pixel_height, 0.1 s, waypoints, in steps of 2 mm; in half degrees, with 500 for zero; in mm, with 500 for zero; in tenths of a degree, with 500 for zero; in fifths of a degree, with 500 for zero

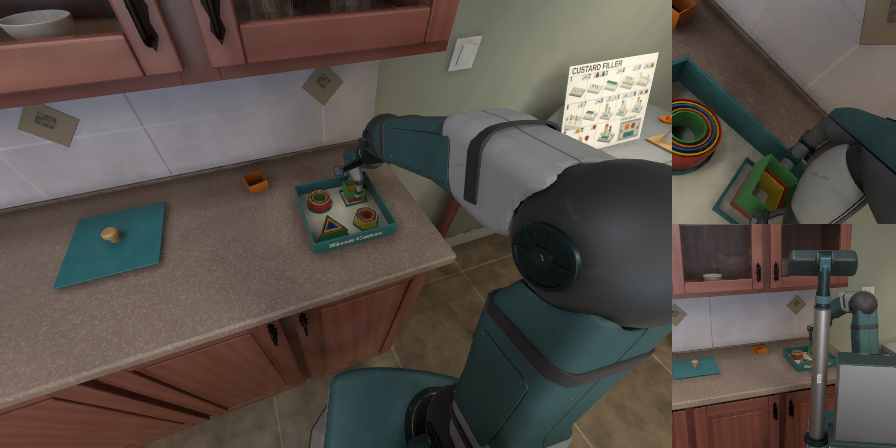R 46 468 529, 3 100 1, -28 0 96, 28, tips 15 16 124, 15 73 125, 6 43 72. Base. Head 6 50. Camera 1426, 0 76 65, 100 0 0

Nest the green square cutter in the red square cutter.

R352189472501499499497t500502500i500499500m500500500 B500500500
